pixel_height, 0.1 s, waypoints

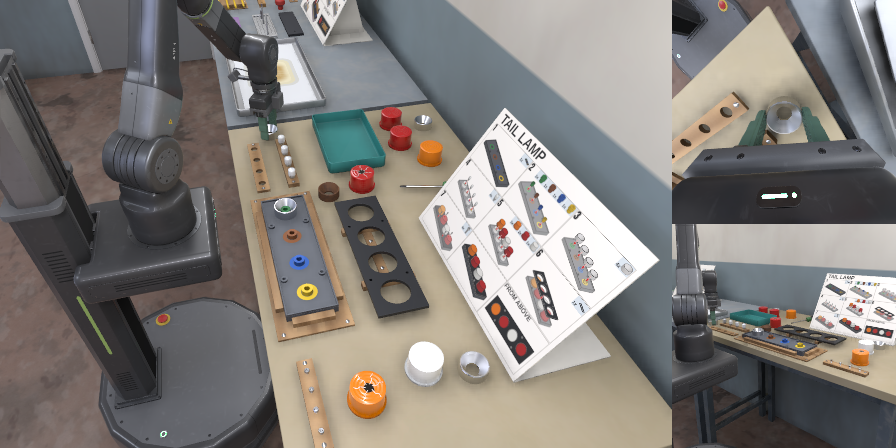R -187 741 1164, 0 100 0, 27 0 96, 50. Base. Camera 760, 0 69 73, 100 0 0

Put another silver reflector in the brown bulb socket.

R267121047501500500495 B501500500
